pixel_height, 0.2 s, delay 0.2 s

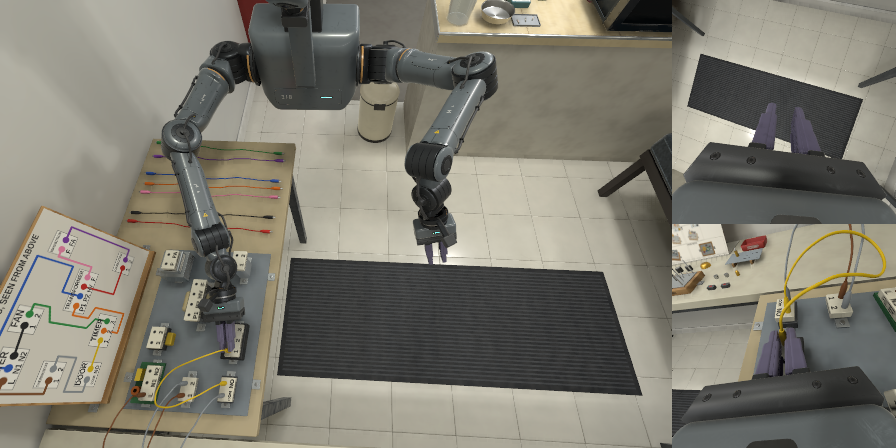R -295 916 90, 7 44 -89, -100 0 -8, 10. L 259 818 301, 23 88 -42, -97 22 -8, 24. Base. Camera 986, -1 90 44, 100 1 0

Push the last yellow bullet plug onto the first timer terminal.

R226345069505500501490 L436255167500500500500 B500500500
